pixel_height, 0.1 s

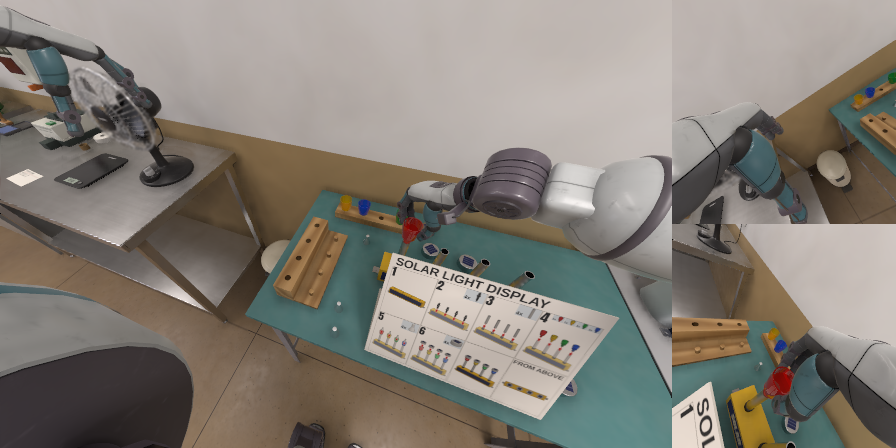R 202 435 375, 0 100 3, -36 -3 93, 40, tips 21 28 153, 34 90 154, 9 87 154. L -462 193 475, 0 100 0, -35 0 -94, 119, tips 21 14 152, 30 -130 154, 6 -130 154. Base. Camera 691, 0 75 66, 100 0 0

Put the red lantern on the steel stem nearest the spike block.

R413226253500500500485t502513497i499491498m500496499 L109111498 B500500500
